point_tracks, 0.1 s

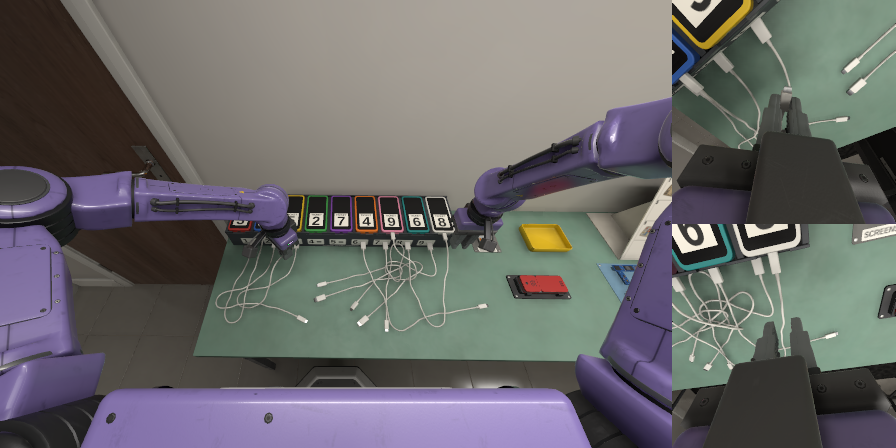R 335 50 684, 0 57 82, 100 1 -1, 18. L -143 79 709, 0 58 82, 70 58 -41, 11. Base. Head 0 55. Camera 1542, 0 -57 -82
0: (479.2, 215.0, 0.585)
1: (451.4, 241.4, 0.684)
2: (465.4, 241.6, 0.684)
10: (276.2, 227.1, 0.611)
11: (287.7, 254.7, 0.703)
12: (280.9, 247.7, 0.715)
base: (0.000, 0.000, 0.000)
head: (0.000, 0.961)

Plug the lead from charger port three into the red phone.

0: (479.3, 215.1, 0.585)
1: (451.5, 241.5, 0.683)
2: (465.5, 241.7, 0.683)
10: (259.0, 222.3, 0.619)
11: (271.7, 248.8, 0.714)
12: (266.4, 245.4, 0.720)
